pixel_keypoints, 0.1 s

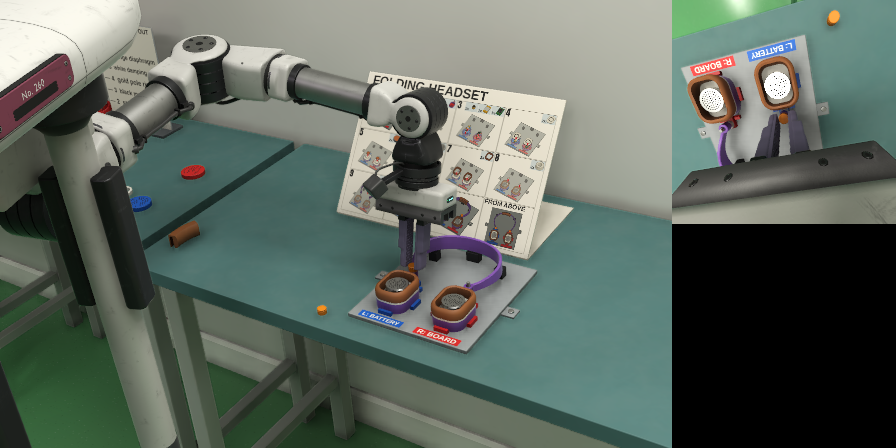R 116 53 1413, -1 93 35, -81 -21 54, 13. Base. Camera 1546, -10 -86 -49

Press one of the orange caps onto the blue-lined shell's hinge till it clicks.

R580456507581572509570566504 B500500500
